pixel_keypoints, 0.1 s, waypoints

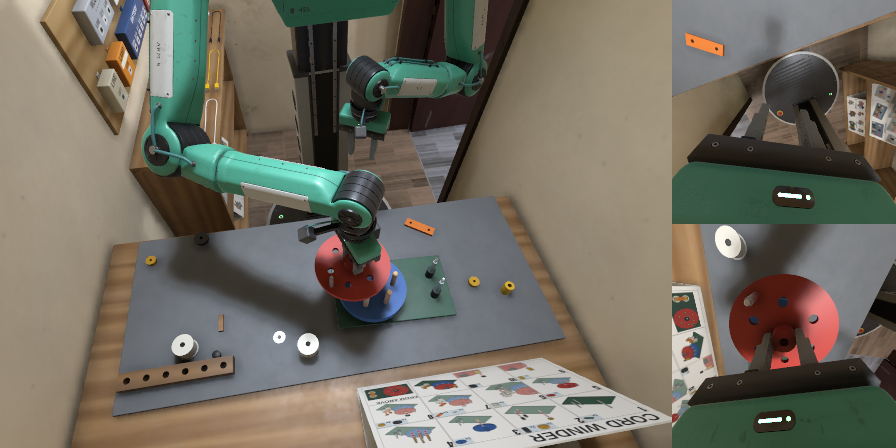R 35 76 759, 0 55 83, -46 -74 49, 33. L 66 -183 928, 0 56 83, -94 -28 19, 44. Base. Camera 851, 0 -56 -83

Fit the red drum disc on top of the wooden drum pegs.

R531507499531565503523542496 L528334499513386500537395500 B501500500
